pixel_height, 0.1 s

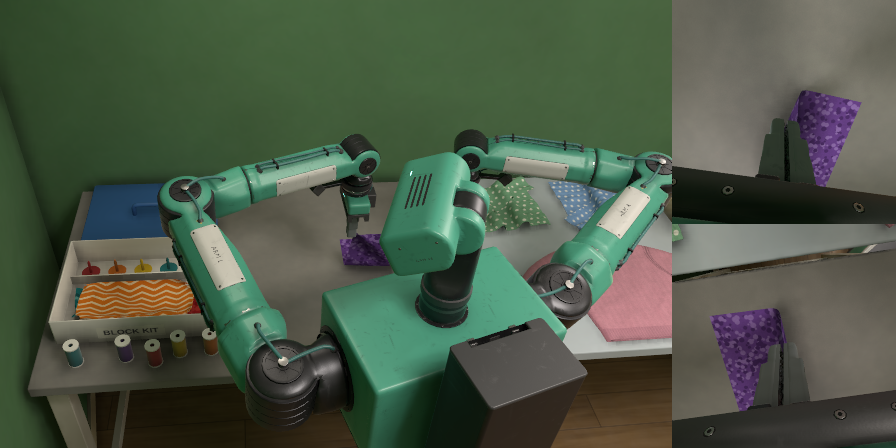R 324 990 1155, -1 100 0, 15 0 -99, 1. L 84 988 1117, -1 100 0, -15 0 99, 1. Base. Camera 1136, 3 66 75, 100 -5 0

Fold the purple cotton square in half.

R452223147500500500503 L350229148500500500502 B500500500
